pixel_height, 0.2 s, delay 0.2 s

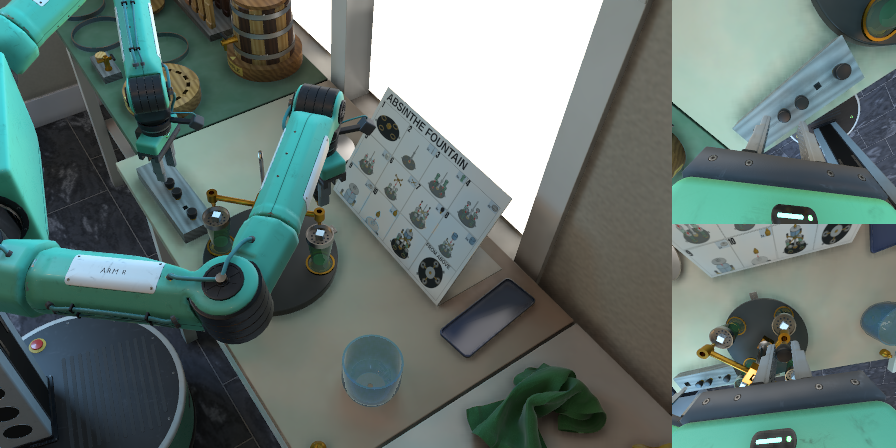R -20 941 881, 0 100 -1, 52 -1 -85, 22. L -366 1080 1085, 0 100 0, -26 0 -97, 40. Base. Camera 1174, 1 76 65, 100 -1 0

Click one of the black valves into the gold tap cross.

R318198221500500500490 L167174077 B500500500
